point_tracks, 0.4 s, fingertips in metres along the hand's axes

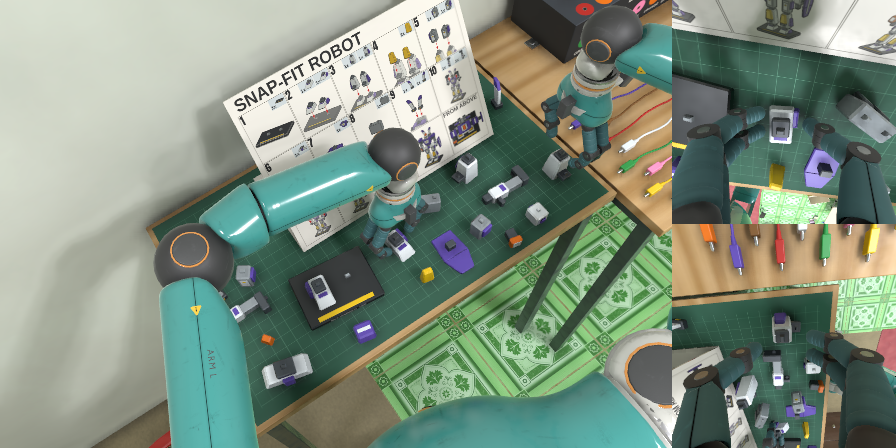R 381 -133 942, 11 48 87, 50 74 -46, 49, tips 0 -33 145, 12 32 147, -12 33 146. L 103 20 976, 10 49 87, 79 -57 23, 41, tips 0 30 145, 12 -29 146, -12 -29 146. Base. Camera 898, -12 -47 -88
0: (585.5, 93.7, 0.837)
1: (551.3, 128.9, 0.958)
2: (579.7, 156.8, 0.926)
3 thumb: (0.000, -0.033, 0.145)
4 index: (0.012, 0.032, 0.147)
5 middle: (-0.012, 0.033, 0.146)
10: (394.2, 197.9, 0.872)
11: (408.5, 224.7, 0.983)
12: (381.3, 245.3, 0.969)
13 thumb: (0.000, 0.030, 0.145)
14 index: (0.012, -0.029, 0.146)
15 middle: (-0.012, -0.029, 0.146)
base: (0.000, 0.000, 0.000)

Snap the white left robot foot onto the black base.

0: (585.5, 93.8, 0.837)
1: (551.2, 128.8, 0.958)
2: (579.9, 157.0, 0.926)
3 thumb: (0.000, -0.034, 0.145)
4 index: (0.012, 0.033, 0.147)
5 middle: (-0.012, 0.033, 0.147)
10: (394.2, 198.5, 0.873)
11: (407.5, 225.8, 0.984)
12: (382.3, 245.0, 0.971)
13 thumb: (0.000, 0.025, 0.145)
14 index: (0.012, -0.025, 0.146)
15 middle: (-0.012, -0.025, 0.146)
